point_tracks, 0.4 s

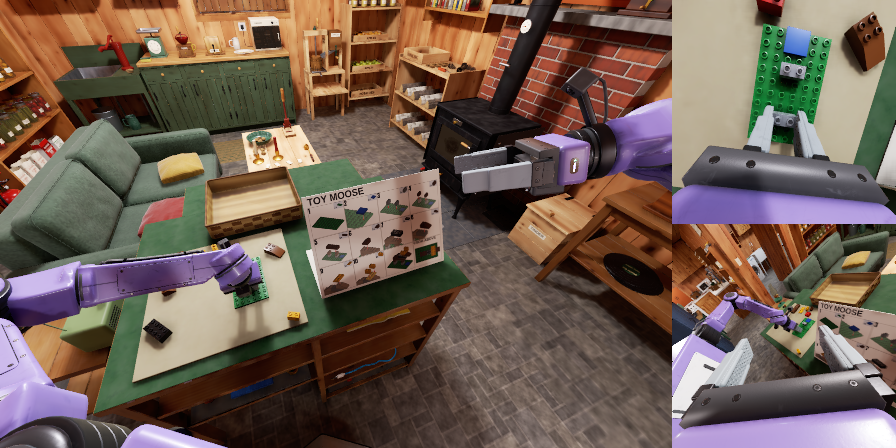R 197 -78 378, -92 10 37, 30 -42 86, 94. L -253 180 722, -12 45 88, 93 -26 26, 30. Base. Camera 1522, 0 -71 -70
0: (566.8, 154.9, 0.334)
1: (472.2, 181.4, 0.330)
2: (461.0, 162.7, 0.427)
10: (237.9, 274.2, 0.616)
11: (255.8, 282.8, 0.729)
12: (237.9, 288.5, 0.715)
base: (0.000, 0.000, 0.000)

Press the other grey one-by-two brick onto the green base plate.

0: (566.3, 154.6, 0.334)
1: (471.6, 181.3, 0.329)
2: (460.5, 162.5, 0.427)
10: (238.6, 276.3, 0.621)
11: (251.0, 286.3, 0.730)
12: (244.0, 288.6, 0.724)
